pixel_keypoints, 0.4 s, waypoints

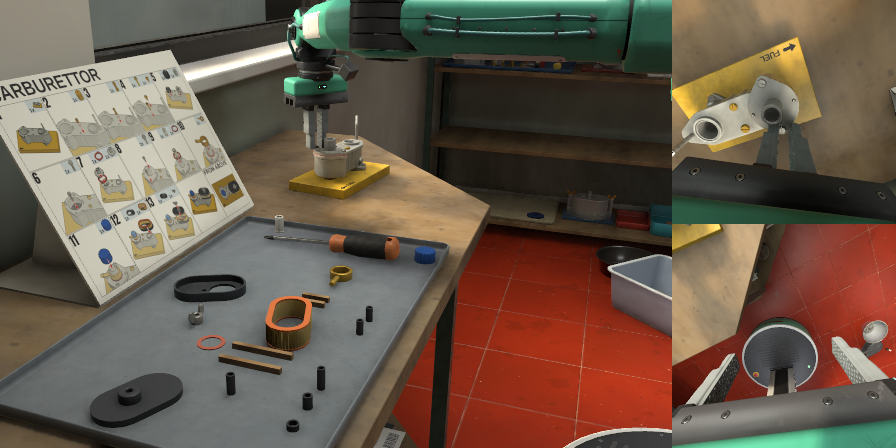R 335 -330 1327, -1 94 34, 60 -27 75, 110. L -38 -156 1339, -1 94 35, -86 17 -48, 13. Base. Camera 404, 1 -94 -34

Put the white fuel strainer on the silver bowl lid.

R682141500 L479275498472371498487368499 B500500500
